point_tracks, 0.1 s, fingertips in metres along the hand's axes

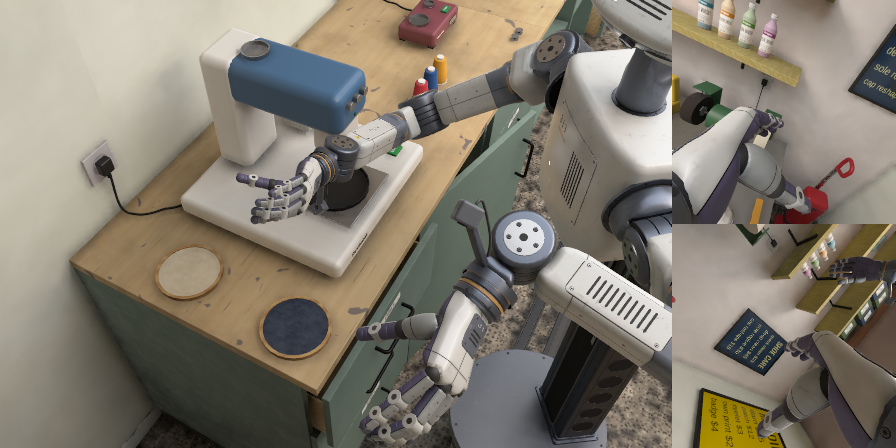R -144 -46 1079, -93 3 -38, 32 58 -75, 96, tips 15 -12 123, 21 106 124, 4 106 125, -13 107 122, -28 104 102. L 36 167 697, -86 40 33, -4 -69 73, 96, tips 15 12 123, 21 -106 124, 4 -106 125, -13 -107 122, -28 -104 102. Camera 1203, -4 -65 -76
0: (316.1, 194.6, 1.124)
1: (242.0, 177.5, 1.122)
2: (257.4, 215.4, 1.036)
3 thumb: (0.015, -0.012, 0.123)
4 index: (0.021, 0.106, 0.124)
5 middle: (0.004, 0.106, 0.125)
6 ring: (-0.013, 0.107, 0.122)
7 little: (-0.028, 0.104, 0.102)
10: (470.6, 339.4, 0.657)
11: (364.8, 333.1, 0.739)
12: (372.7, 425.0, 0.655)
13 thumb: (0.015, 0.012, 0.123)
14 index: (0.021, -0.106, 0.124)
15 middle: (0.004, -0.106, 0.125)
16 ring: (-0.013, -0.107, 0.122)
17 little: (-0.028, -0.104, 0.102)

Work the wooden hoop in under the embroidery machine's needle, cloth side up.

0: (304.2, 214.7, 1.129)
1: (237.4, 220.8, 1.174)
2: (238.5, 244.7, 1.067)
10: (470.5, 339.5, 0.657)
11: (364.7, 333.1, 0.739)
12: (372.6, 425.0, 0.655)
